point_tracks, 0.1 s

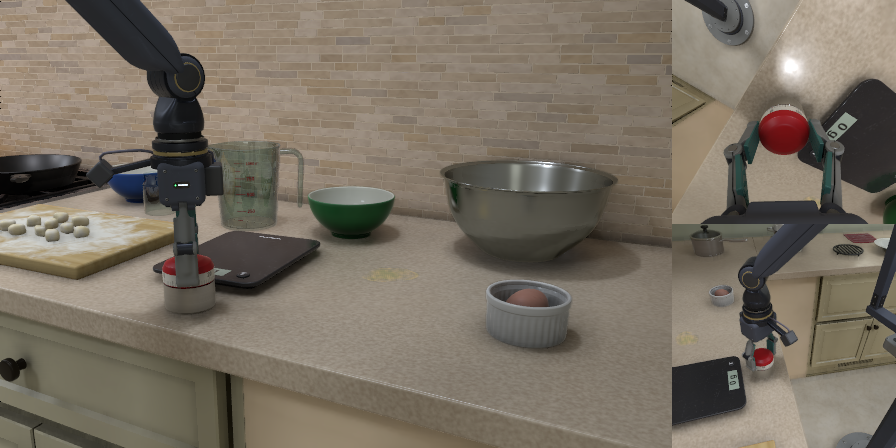R -181 53 802, 0 97 26, -19 -25 95, 61. Camera 305, 0 -97 -25
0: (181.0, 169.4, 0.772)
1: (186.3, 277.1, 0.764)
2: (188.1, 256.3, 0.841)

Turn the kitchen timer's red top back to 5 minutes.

0: (180.6, 175.4, 0.773)
1: (199.6, 279.4, 0.777)
2: (174.7, 264.8, 0.830)
